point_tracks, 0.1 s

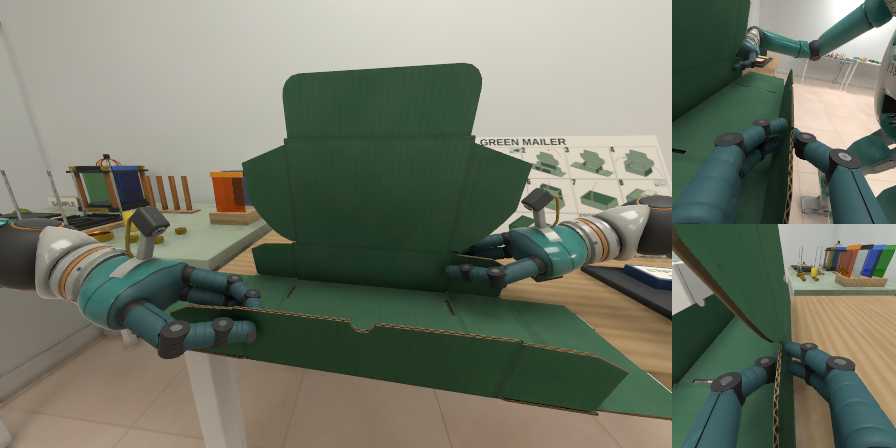R 171 65 327, -94 27 21, 12 -32 94, 0, tips 0 -5 144, 12 7 146, -12 11 145. L -88 97 219, 96 28 -7, -12 16 -98, 0, tips 0 9 145, 12 -4 145, -12 -10 147. Base. Head 7 16. Camera 985, 0 -96 -27
0: (545.7, 247.5, 0.301)
1: (454.6, 271.2, 0.317)
2: (449.5, 264.3, 0.336)
3: (0.000, -0.005, 0.144)
4: (0.012, 0.007, 0.146)
5: (-0.012, 0.011, 0.145)
10: (134.8, 285.4, 0.227)
11: (239.0, 328.7, 0.209)
12: (249.6, 316.5, 0.228)
13: (0.000, 0.009, 0.145)
14: (0.012, -0.004, 0.145)
15: (-0.012, -0.010, 0.147)
base: (0.000, 0.000, 0.000)
head: (0.120, 0.275)

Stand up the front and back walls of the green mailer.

0: (551.4, 252.9, 0.290)
1: (455.4, 276.3, 0.310)
2: (450.3, 267.4, 0.328)
3: (0.000, 0.015, 0.131)
4: (0.012, -0.021, 0.130)
5: (-0.012, 0.007, 0.143)
10: (146.5, 282.6, 0.240)
11: (243.5, 324.1, 0.217)
12: (253.5, 315.3, 0.237)
13: (0.000, -0.006, 0.138)
14: (0.012, -0.003, 0.145)
15: (-0.012, 0.005, 0.140)
head: (0.117, 0.273)
